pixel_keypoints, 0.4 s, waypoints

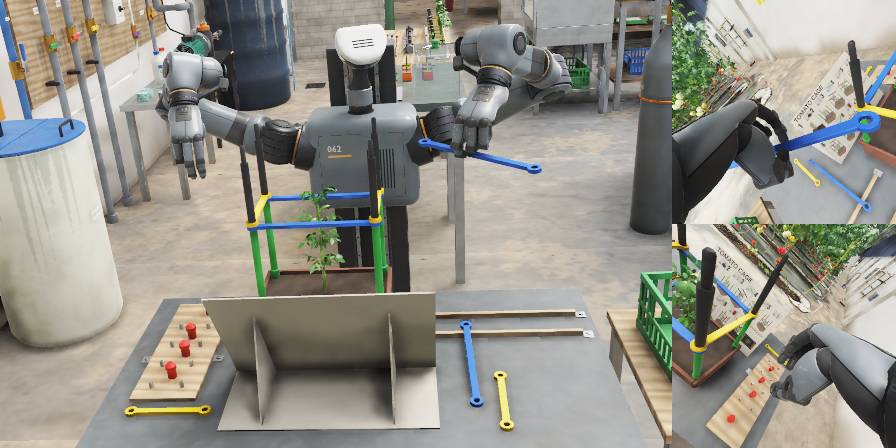R -296 -120 1600, 8 90 42, 8 41 -91, 30, tips 17 24 124, 26 70 124, 6 70 125, -13 40 67. L 251 -126 1391, 1 92 39, 50 -35 79, 1, tips 17 -33 107, 25 -56 109, 6 -45 63, -14 -43 56. Base. Camera 910, -8 -91 -40

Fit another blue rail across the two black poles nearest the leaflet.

R354336500364409502362423498t500500500i500500500m500500500r500500500 L559260502558354498557358500t503488496i499514490m500500500r500500500 B500500500
